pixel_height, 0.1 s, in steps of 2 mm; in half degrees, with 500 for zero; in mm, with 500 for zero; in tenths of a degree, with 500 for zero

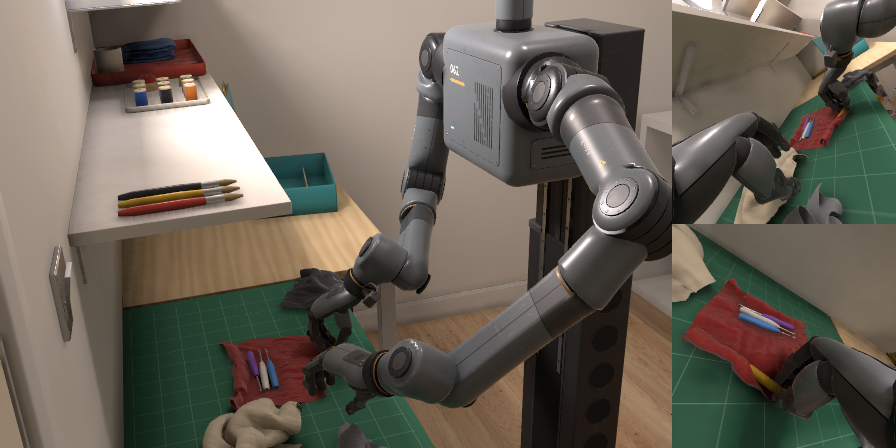R -54 781 1276, 1 100 2, -97 1 23, 8, tips 17 34 123, 25 59 125, 6 59 124, -13 54 121. L -35 701 1005, -30 90 32, 64 44 -63, 40, tips 17 -19 124, 26 -75 125, 6 -75 125, -15 -75 121. Base. Camera 1581, -2 38 93, 100 6 0

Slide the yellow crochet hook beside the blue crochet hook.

R330345400500500500492t501506498i500496499m500498499r500500500 L338392440500500500501t500500500i500500500m500500500r500500500 B500500500
